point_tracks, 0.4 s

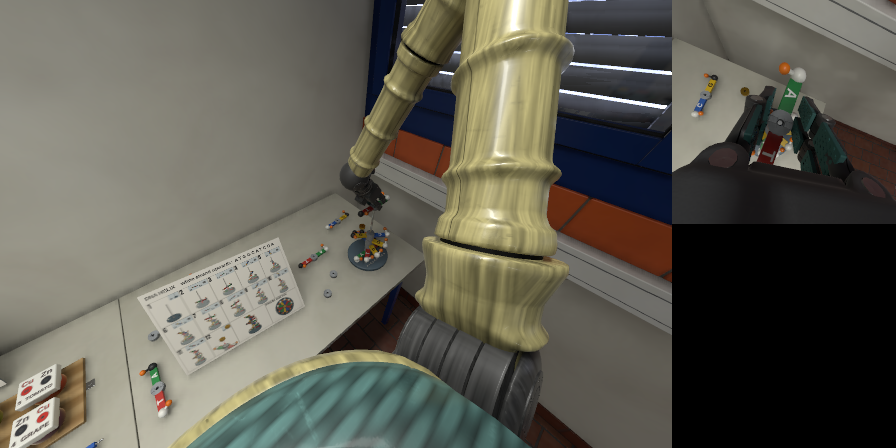R 153 -88 856, 43 23 87, 74 46 -49, 33. Base. Head -42 43. Camera 840, 0 -73 -68
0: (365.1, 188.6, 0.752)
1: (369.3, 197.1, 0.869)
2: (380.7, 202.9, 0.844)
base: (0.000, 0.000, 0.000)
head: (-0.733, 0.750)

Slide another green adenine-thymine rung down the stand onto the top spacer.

0: (364.8, 190.8, 0.758)
1: (372.5, 200.8, 0.868)
2: (376.8, 202.9, 0.858)
